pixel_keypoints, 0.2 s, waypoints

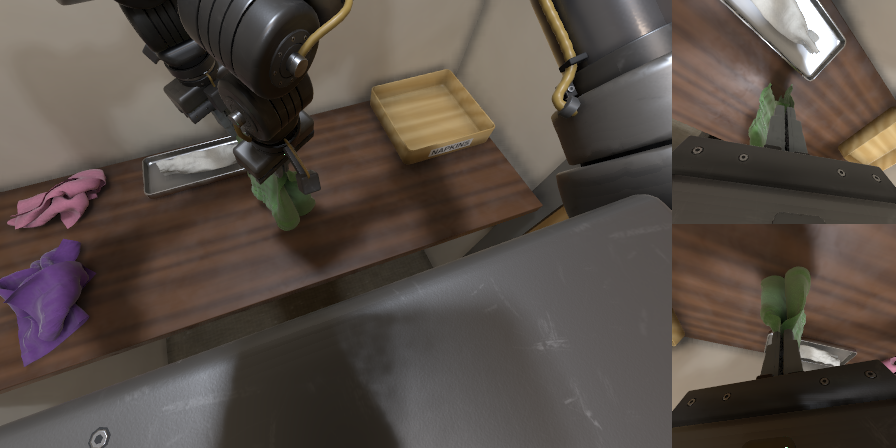R -97 -97 509, -12 19 97, -68 70 -22, 2. L -194 -181 552, 10 39 92, 68 -70 22, 2. Base. Camera 600, 0 -46 -89

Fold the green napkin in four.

R444346498452391500442409497 L355269480397342489387357486
